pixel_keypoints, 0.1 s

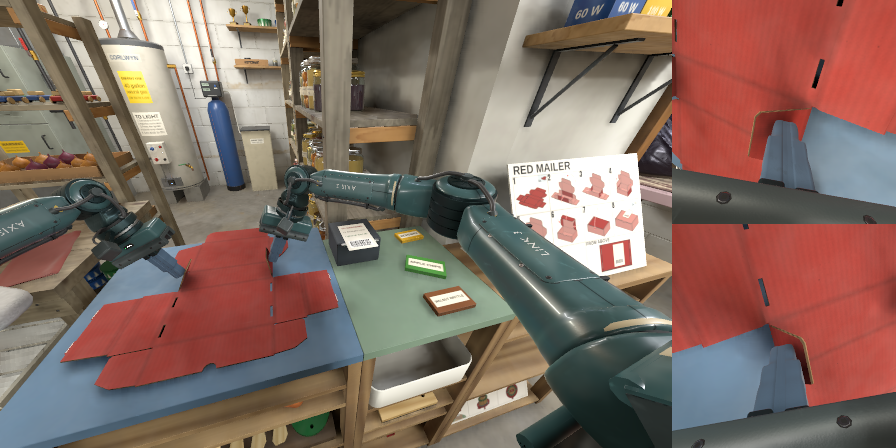R -155 80 558, -40 83 38, -88 -24 -41, 0. L -362 108 511, 40 72 56, -88 47 2, 0. Base. Camera 407, 0 -86 -51

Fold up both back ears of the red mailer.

R446493506435555506424552500 L306519523348575520358567519 B500500500
